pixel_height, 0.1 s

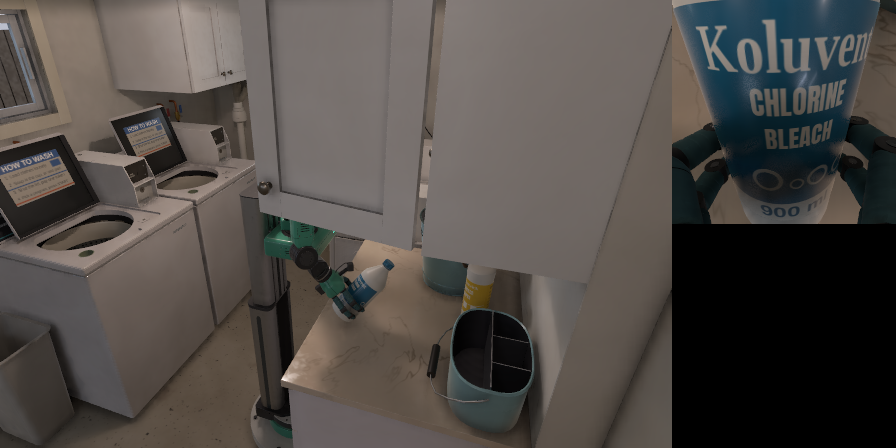R 51 828 1062, 61 79 9, 13 1 -99, 69, tips 18 -44 146, 18 41 146, -18 44 146, -18 -45 146. Camera 909, 0 45 89, 100 1 0

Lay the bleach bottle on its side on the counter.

R349306081497501520485t500532493i500448480m500447481r500554482
